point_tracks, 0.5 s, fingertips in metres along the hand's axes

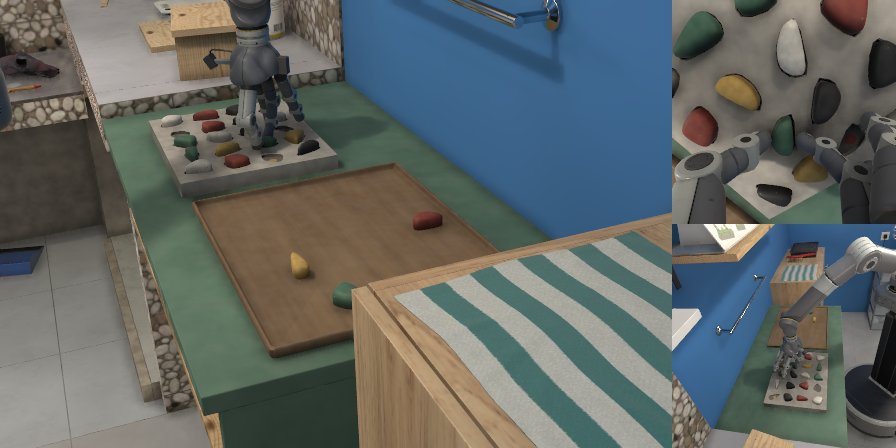R -140 -174 1646, 5 89 45, 35 -44 82, 28, tips 0 -27 175, 30 95 177, 0 24 178, -30 108 171. Base. Camera 628, -5 -89 -45
0: (255.6, 70.7, 1.591)
1: (256.3, 136.3, 1.626)
2: (266.9, 127.5, 1.665)
3 thumb: (0.000, -0.027, 0.175)
4 index: (0.030, 0.095, 0.177)
5 middle: (0.000, 0.024, 0.178)
6 ring: (-0.030, 0.108, 0.171)
base: (0.000, 0.000, 0.000)

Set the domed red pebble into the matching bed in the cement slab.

0: (260.0, 57.5, 1.564)
1: (259.1, 126.0, 1.592)
2: (272.8, 114.2, 1.645)
3 thumb: (0.000, -0.035, 0.175)
4 index: (0.030, 0.123, 0.159)
5 middle: (0.000, 0.032, 0.178)
6 ring: (-0.030, 0.122, 0.159)
